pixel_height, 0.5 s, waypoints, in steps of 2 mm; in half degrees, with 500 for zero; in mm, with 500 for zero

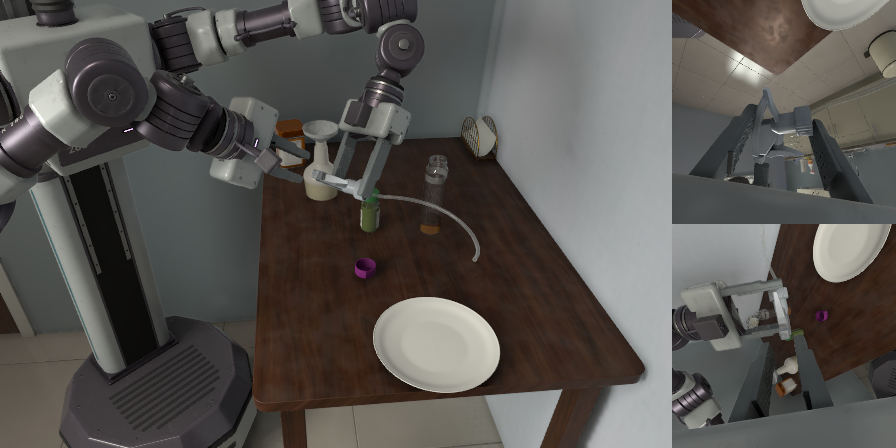R -51 376 682, 63 60 49, -29 77 -57, 25. L 20 427 705, -34 79 -51, 60 -23 -77, 64. Camera 1471, 0 57 82, 100 0 0

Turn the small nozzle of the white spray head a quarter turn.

R313171540501502501500 L348188522500500500491
